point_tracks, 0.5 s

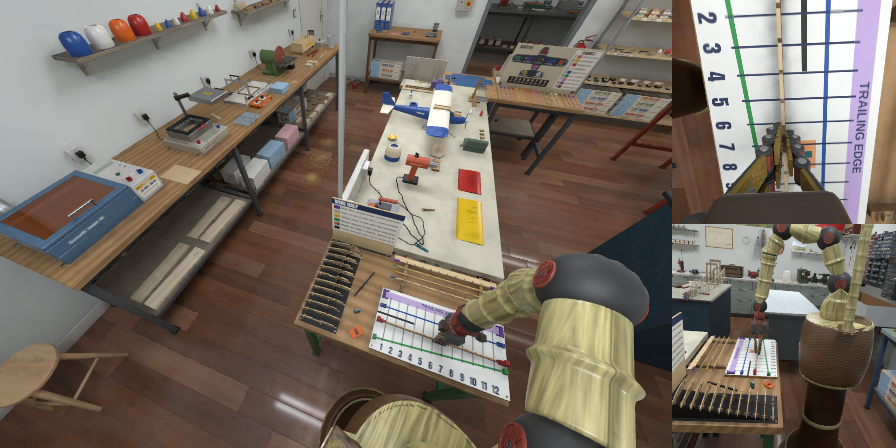R 407 455 916, 0 62 78, 33 -74 59, 4. Base. Camera 1040, 0 -62 -78
0: (450.1, 330.4, 0.823)
1: (438.1, 341.6, 0.909)
2: (438.6, 335.2, 0.924)
base: (0.000, 0.000, 0.000)

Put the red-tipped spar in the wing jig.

0: (449.8, 330.3, 0.823)
1: (437.9, 343.1, 0.906)
2: (438.6, 333.7, 0.928)
